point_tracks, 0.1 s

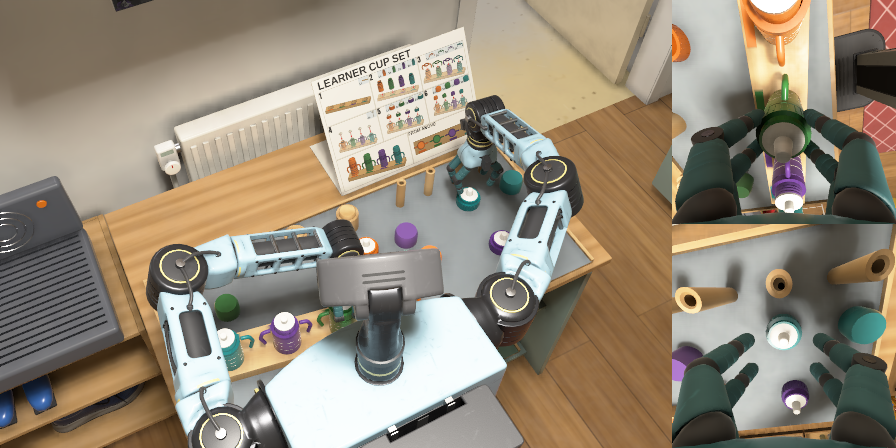R 325 -105 1686, 3 59 81, 96 -25 15, 60, tips 19 -38 131, 19 38 131, -19 38 131, -19 -38 131. L 14 165 1456, 2 59 81, 23 79 -57, 38, tips 20 27 130, 19 -27 131, -19 -28 131, -19 27 131. Base. Camera 1403, -3 -59 -81
0: (478.1, 144.6, 1.589)
1: (455.6, 183.0, 1.680)
2: (486.8, 174.8, 1.692)
3: (0.019, -0.038, 0.131)
4: (0.019, 0.038, 0.131)
5: (-0.019, 0.038, 0.131)
6: (-0.019, -0.038, 0.131)
10: (341.1, 272.3, 1.359)
11: (345.2, 315.2, 1.439)
12: (338.8, 291.4, 1.472)
13: (0.020, 0.027, 0.130)
14: (0.019, -0.027, 0.131)
15: (-0.019, -0.028, 0.131)
16: (-0.019, 0.027, 0.131)
base: (0.000, 0.000, 0.000)

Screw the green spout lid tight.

0: (477.9, 144.5, 1.590)
1: (455.5, 182.8, 1.680)
2: (486.7, 174.7, 1.693)
4: (0.019, 0.039, 0.131)
10: (340.9, 274.6, 1.366)
11: (337.9, 313.9, 1.452)
12: (346.3, 297.4, 1.474)
13: (0.019, 0.000, 0.120)
14: (0.019, 0.014, 0.110)
15: (-0.019, 0.014, 0.110)
16: (-0.019, -0.014, 0.110)
